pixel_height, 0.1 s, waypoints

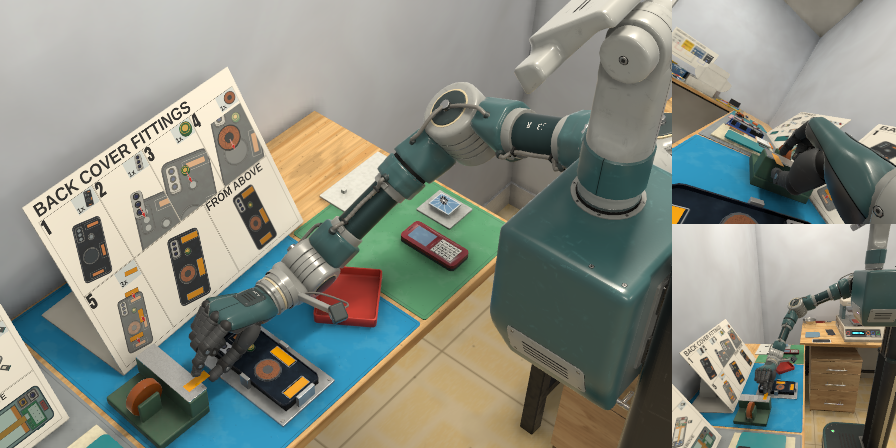R -201 1231 941, -53 64 -56, -53 -76 -37, 11, tips 15 29 125, 15 65 125, 6 44 74, -10 40 66, -21 39 59. Base. Camera 1294, -1 70 71, 100 1 0

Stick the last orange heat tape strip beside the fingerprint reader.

R206369062500500499493t500505500i500495500m500500500r500500500l501500500 B500500500
